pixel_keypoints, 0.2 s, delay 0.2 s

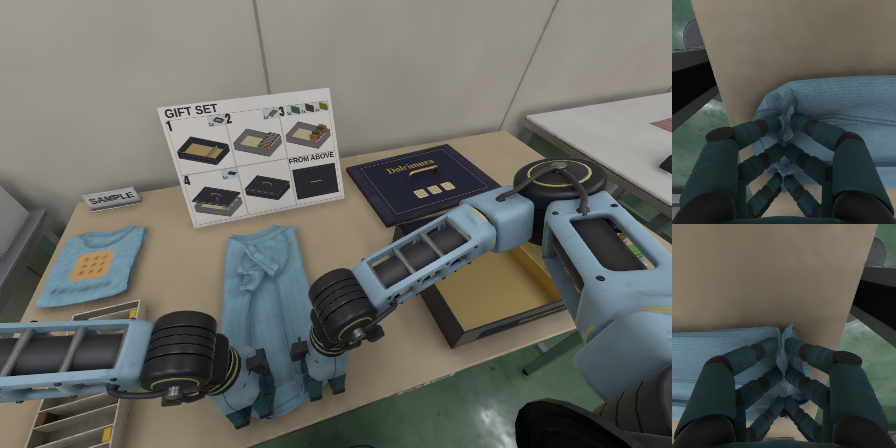R -33 258 494, -18 72 67, 29 69 -66, 2, tips 18 -12 126, 19 7 124, -19 8 125, -19 -8 125. L -128 279 474, 18 63 75, -30 -69 66, 4, tips 19 13 127, 19 -8 125, -19 -6 125, -19 7 125. Base. Head -17 46. Camera 555, 0 -69 -72

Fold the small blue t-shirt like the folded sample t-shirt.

R491671507479709502481723509t500513496i500482492m500480490r500521490 L390717509423734504424753511t500487496i500516493m500516493r500484493 B500500500
